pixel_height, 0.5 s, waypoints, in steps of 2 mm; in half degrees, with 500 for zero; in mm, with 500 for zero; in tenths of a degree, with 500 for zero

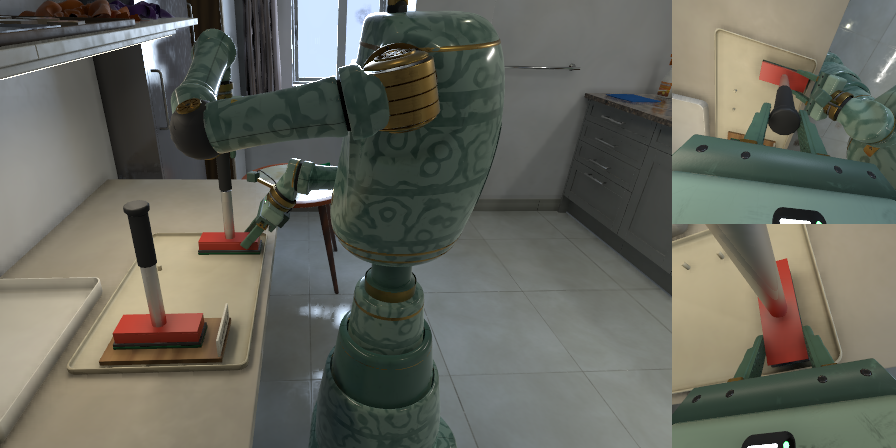R -205 529 956, -62 78 -3, -5 0 100, 50. L -248 309 952, -1 100 0, 99 1 12, 37. Base. Camera 1427, 1 45 89, 100 -3 0

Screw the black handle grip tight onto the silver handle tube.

R247237448500500499490 L222152558500618499490 B500500500
